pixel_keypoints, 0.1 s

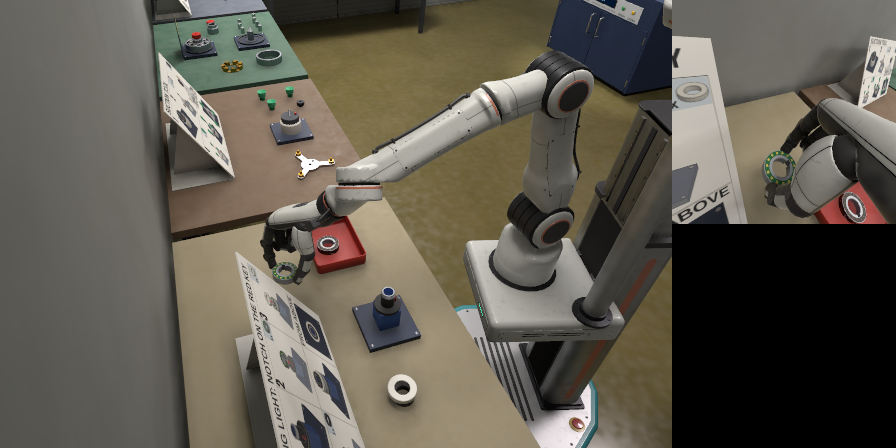R -113 100 1069, -15 86 49, -80 -39 45, 32, tips 21 31 177, 21 103 178, 9 64 89, -14 61 79, -31 59 72. Base. Camera 904, -2 -74 -67

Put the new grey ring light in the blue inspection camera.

R479496472475571480466557478t501510499i501491498m500500500r500500500l501500500 B500500500
